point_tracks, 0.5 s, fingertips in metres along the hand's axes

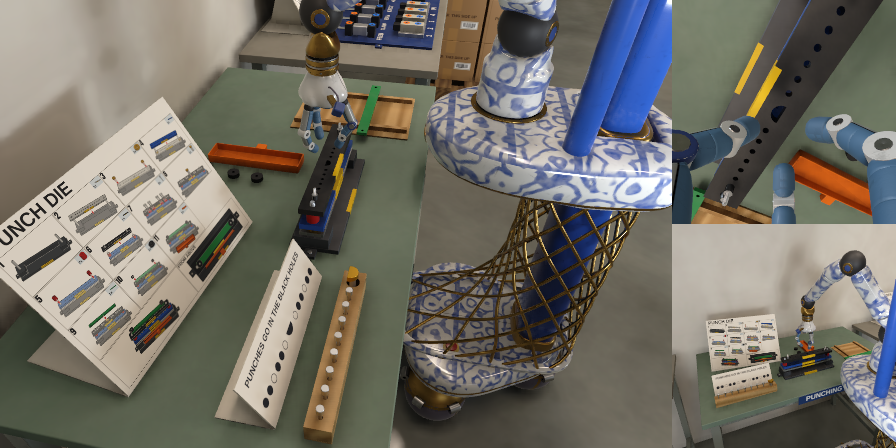R -24 -168 1026, 0 75 66, -98 -13 15, 40, tips 0 -29 147, 24 14 147, -24 14 146. Base. Camera 1530, 0 -75 -66
0: (321.7, 83.3, 0.946)
1: (337.5, 140.6, 1.022)
2: (308.2, 137.5, 1.031)
3 thumb: (0.000, -0.029, 0.147)
4 index: (0.024, 0.014, 0.147)
5 middle: (-0.024, 0.014, 0.146)
base: (0.000, 0.000, 0.000)

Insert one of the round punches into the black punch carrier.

0: (321.7, 83.4, 0.946)
1: (337.4, 140.7, 1.022)
2: (308.3, 137.6, 1.030)
3 thumb: (0.000, -0.027, 0.146)
4 index: (0.024, 0.013, 0.146)
base: (-0.001, 0.048, 0.000)
